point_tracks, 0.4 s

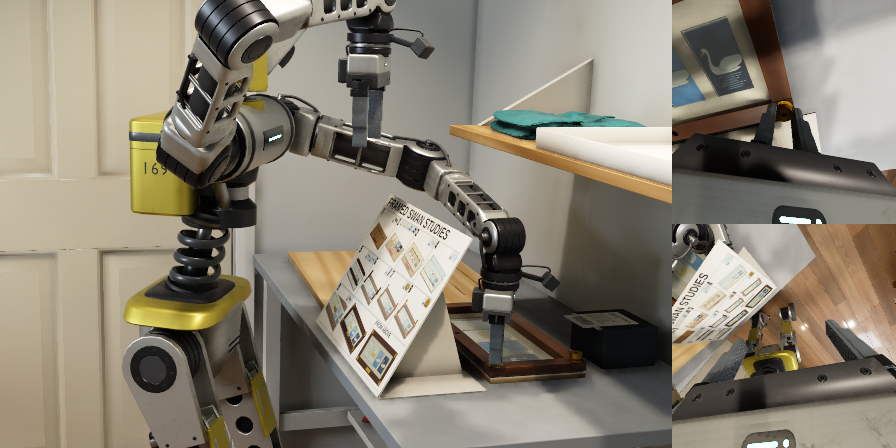R 48 -135 1493, -3 98 20, -22 19 -96, 110. L 275 224 1693, -3 98 20, -23 19 -96, 22. Base. Camera 600, 3 -98 -20
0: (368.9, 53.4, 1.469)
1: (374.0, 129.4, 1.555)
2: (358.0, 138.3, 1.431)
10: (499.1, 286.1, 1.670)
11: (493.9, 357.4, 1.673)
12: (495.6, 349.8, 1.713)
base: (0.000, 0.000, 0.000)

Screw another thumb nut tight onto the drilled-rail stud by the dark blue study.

10: (499.2, 286.1, 1.669)
11: (487.4, 354.7, 1.686)
12: (502.2, 352.3, 1.701)
